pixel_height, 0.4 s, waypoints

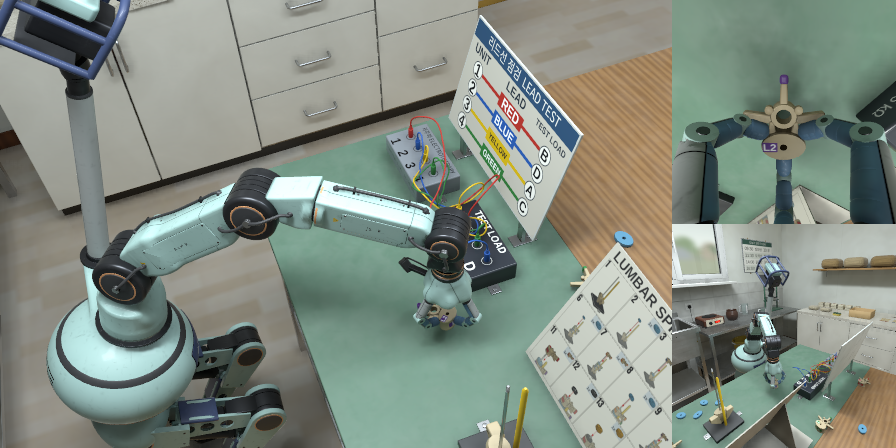R 92 1277 869, 0 100 -1, 90 0 45, 33, tips 0 -26 132, 21 12 132, -20 11 132. Base. Camera 1322, -7 74 66, 100 10 0

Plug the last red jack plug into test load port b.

R423293048500479500485t500506496i490493493m507496497 B500500500
